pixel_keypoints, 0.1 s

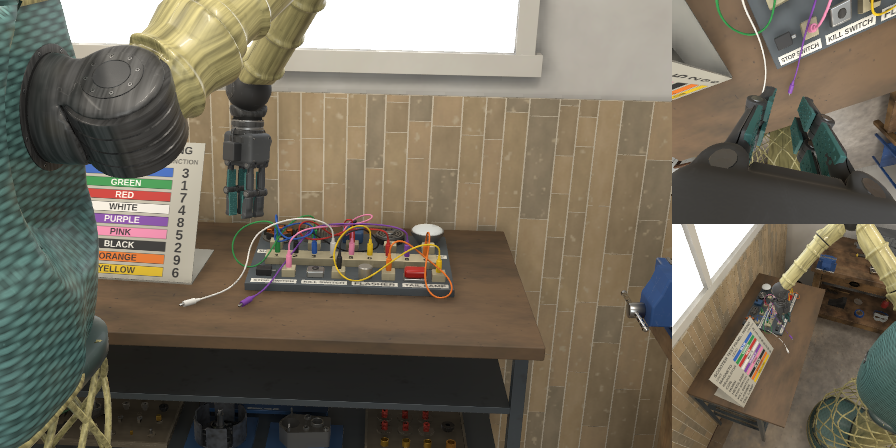R -180 -34 1769, -5 98 18, 75 16 -65, 32. Base. Camera 775, 2 -94 -35

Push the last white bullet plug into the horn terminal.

R405399507383484496399491494 B500500500
